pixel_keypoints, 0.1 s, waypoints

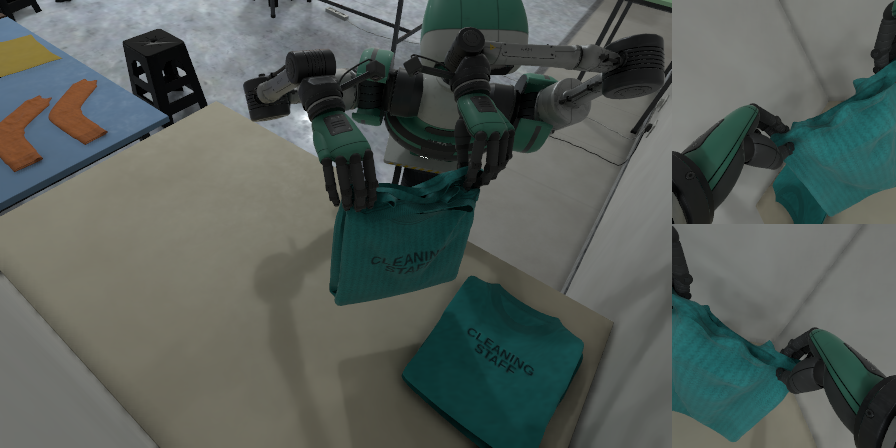R 40 -41 656, 17 87 46, 31 40 -87, 3, tips 15 43 122, 22 62 126, 3 61 126, -13 54 122, -28 56 109. L 224 -77 701, -5 91 40, -25 -40 88, 1, tips 20 -43 122, 24 -61 127, 4 -58 126, -13 -51 122, -28 -53 109. Base. Camera 852, 5 -66 -75

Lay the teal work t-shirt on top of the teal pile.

R509347502519455499524460505t504525488i498481493m501490495r500499500l500501500 L641319501626427498631431504t499476488i496521491m501509496r500500500l500500500 B506519505
